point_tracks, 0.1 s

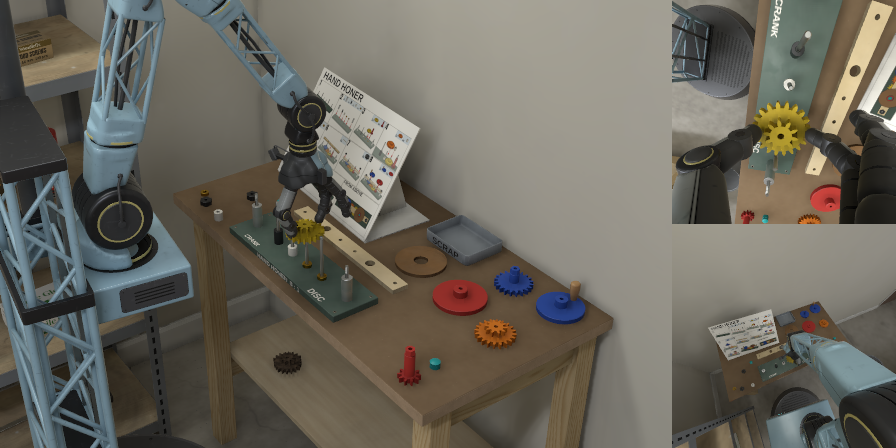R -66 -6 2250, 2 84 54, 72 -38 58, 58, tips 0 -42 175, 30 94 176, 0 39 178, -30 96 176. Base. Camera 1321, 0 -85 -53
0: (303.1, 172.8, 2.185)
1: (291.8, 226.9, 2.227)
2: (317.8, 213.4, 2.272)
3: (0.000, -0.042, 0.175)
4: (0.030, 0.094, 0.176)
5: (0.000, 0.039, 0.178)
6: (-0.030, 0.096, 0.176)
base: (0.000, 0.000, 0.000)

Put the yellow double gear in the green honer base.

0: (304.2, 176.7, 2.192)
1: (295.4, 229.2, 2.238)
2: (316.3, 218.3, 2.274)
3: (0.000, -0.031, 0.173)
5: (0.000, 0.021, 0.174)
6: (-0.030, 0.095, 0.176)
